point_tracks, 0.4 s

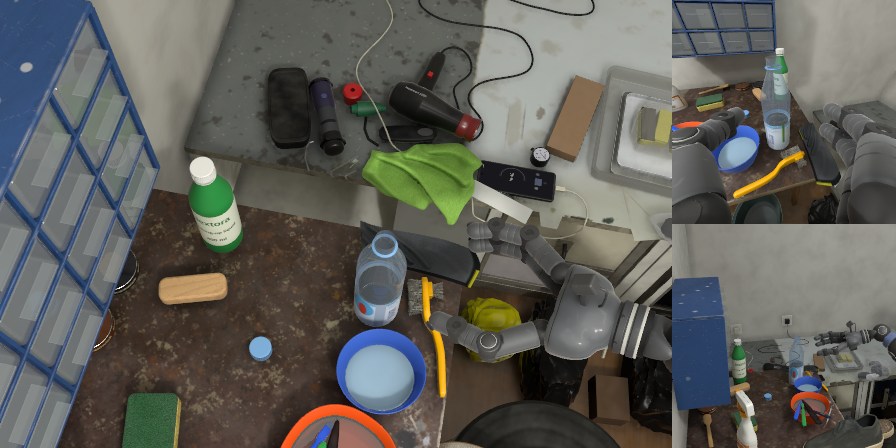R 156 67 884, -87 -25 42, 45 -77 46, 103, tips 0 -64 177, 15 62 178, -15 62 178. Camera 992, 0 -45 -90
0: (563.8, 308.6, 0.834)
1: (445.2, 320.9, 0.856)
2: (482.3, 239.0, 0.913)
3: (0.000, -0.064, 0.177)
4: (0.015, 0.062, 0.178)
5: (-0.015, 0.062, 0.178)

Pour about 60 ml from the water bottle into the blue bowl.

0: (550.0, 301.9, 0.867)
1: (440.7, 333.9, 0.891)
2: (462.8, 246.0, 0.945)
